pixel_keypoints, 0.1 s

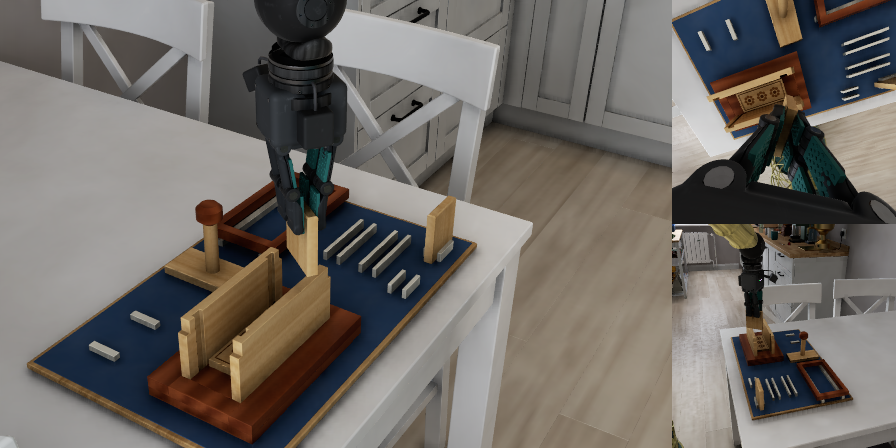R -37 -18 977, -2 85 53, 92 -20 34, 11. Camera 1448, 2 -85 -52

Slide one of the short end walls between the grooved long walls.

R417348459413512460428502462
